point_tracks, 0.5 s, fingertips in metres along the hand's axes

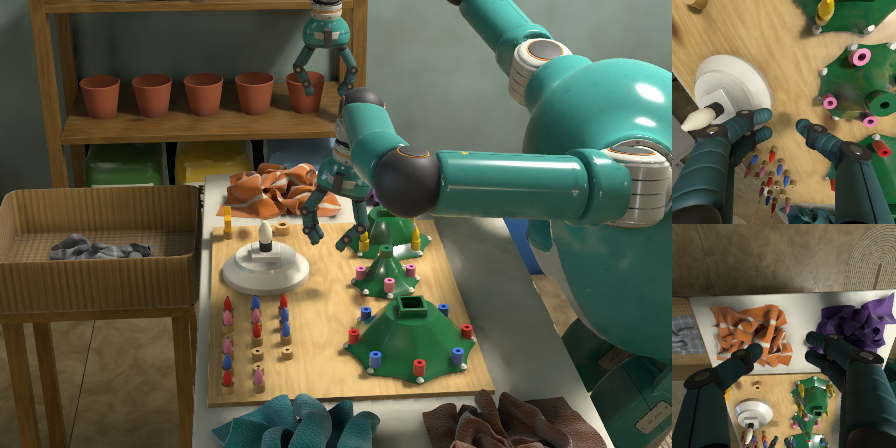R -20 -269 2113, -1 88 47, 99 -4 9, 47, tips 0 -32 145, 12 32 147, -12 31 147. L -11 23 1791, -22 87 44, 92 34 -21, 25, tips 0 22 145, 12 -21 147, -12 -20 146. Base. Camera 1714, 1 -88 -47
0: (325.1, 28.4, 2.056)
1: (308.0, 87.5, 2.109)
2: (341.5, 86.7, 2.116)
3 thumb: (0.000, -0.032, 0.145)
4 index: (0.012, 0.032, 0.147)
5 middle: (-0.012, 0.031, 0.147)
10: (344.7, 173.2, 1.738)
11: (340.9, 241.6, 1.786)
12: (316.1, 232.4, 1.796)
13 thumb: (0.000, 0.022, 0.145)
14 index: (0.012, -0.021, 0.147)
15 middle: (-0.012, -0.020, 0.146)
base: (0.000, 0.000, 0.000)

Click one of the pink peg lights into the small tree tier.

0: (325.1, 28.4, 2.057)
1: (307.9, 87.5, 2.110)
2: (341.5, 86.7, 2.116)
5 middle: (-0.012, 0.031, 0.146)
10: (292.4, 197.1, 1.659)
11: (295.7, 270.1, 1.700)
12: (268.3, 264.0, 1.705)
